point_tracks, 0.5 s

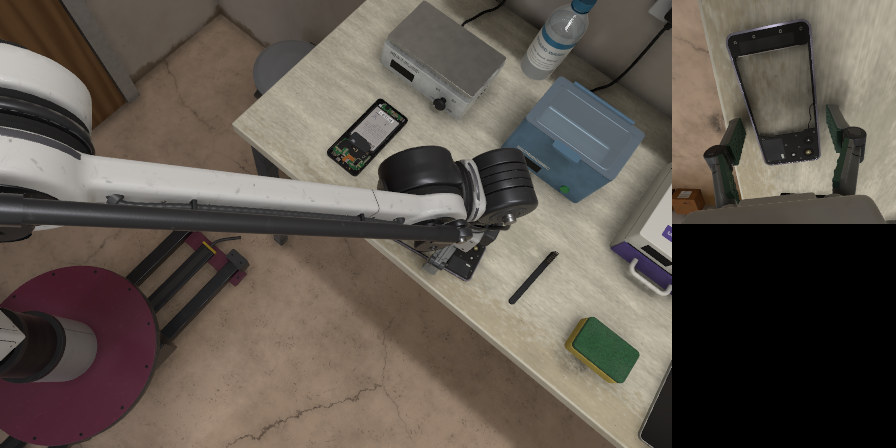R 188 32 806, -6 31 95, 51 -80 30, 92. Base. Camera 779, 6 -31 -95
0: (465.1, 219.3, 0.692)
1: (428.2, 268.3, 0.789)
2: (456.8, 215.7, 0.823)
base: (0.000, 0.000, 0.000)

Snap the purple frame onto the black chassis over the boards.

0: (464.1, 220.4, 0.697)
1: (431.3, 262.2, 0.798)
2: (452.5, 222.8, 0.823)
